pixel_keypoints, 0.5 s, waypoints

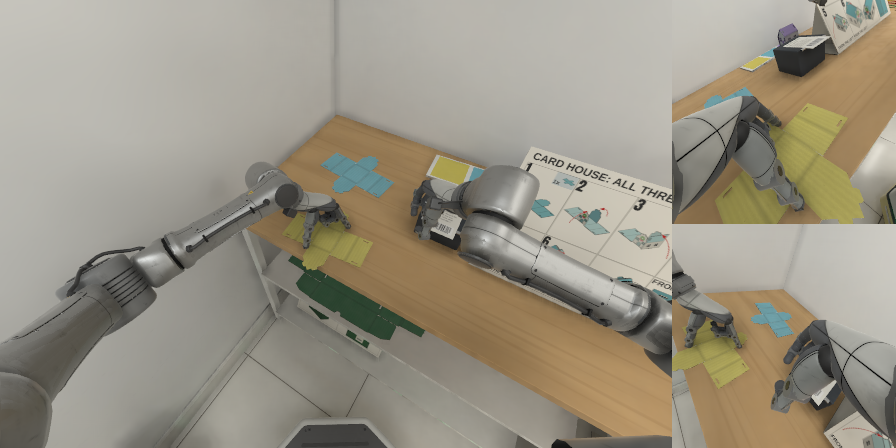R 171 -3 660, -26 60 75, -1 -78 62, 17, tips 16 27 122, 17 74 124, 7 47 80, -11 44 71. L -19 29 815, 17 79 58, -83 44 -35, 78, tips 8 15 131, 17 -112 134, 7 -47 80, -11 -44 71. Base. Head -1 51. Camera 1467, 0 -62 -78

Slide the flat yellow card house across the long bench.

R607438500579504503576488497t500500500i500500500m500499500r500500499 L495451517499517520514489528t501489503i500501500m500500500r500500500 B500500500
